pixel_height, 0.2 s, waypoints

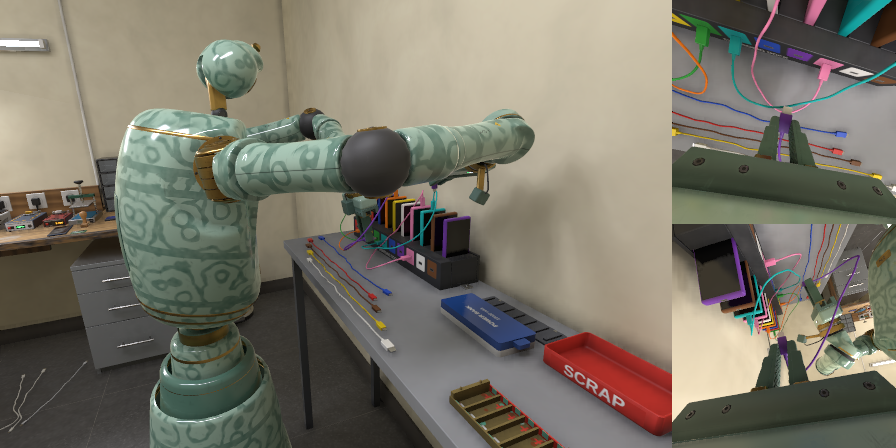R 220 135 832, -33 47 82, -93 -1 -36, 11. L 70 301 965, 18 98 8, 39 1 -92, 15. Base. Camera 406, -1 26 96, 100 4 0

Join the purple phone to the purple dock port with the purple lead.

R454178266508501502489 L380237093499504499485 B500500500
